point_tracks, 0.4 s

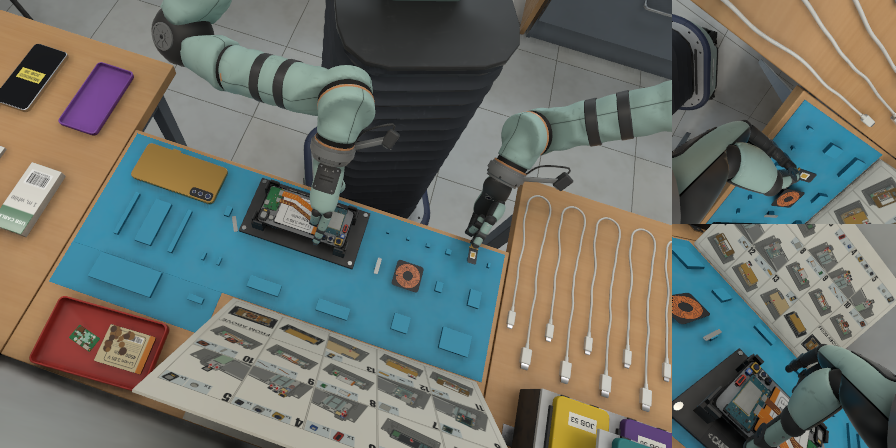R -18 -15 713, -7 37 93, -31 88 -37, 58, tips 13 -9 104, 13 87 104, 6 37 63. L 240 33 742, -45 84 -30, 13 -28 -95, 0, tips 14 -35 104, 15 -44 105, 5 -38 52. Base. Camera 724, 8 -36 -93
0: (328.5, 180.7, 0.601)
1: (331.6, 193.8, 0.727)
2: (316.7, 234.5, 0.698)
3: (0.013, -0.009, 0.104)
4: (0.013, 0.087, 0.104)
5: (0.006, 0.037, 0.063)
10: (497.0, 185.8, 0.779)
11: (476.4, 240.9, 0.733)
12: (471.4, 243.6, 0.752)
13: (0.014, -0.035, 0.104)
14: (0.015, -0.044, 0.105)
15: (0.005, -0.038, 0.052)
base: (0.000, 0.000, 0.000)

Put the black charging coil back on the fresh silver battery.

0: (363.3, 200.5, 0.593)
1: (357.9, 217.7, 0.714)
2: (349.1, 244.0, 0.696)
3: (0.013, 0.010, 0.105)
4: (0.013, 0.063, 0.105)
10: (497.1, 185.8, 0.779)
11: (476.4, 241.0, 0.733)
12: (471.4, 243.7, 0.752)
13: (0.016, -0.043, 0.101)
14: (0.016, -0.034, 0.101)
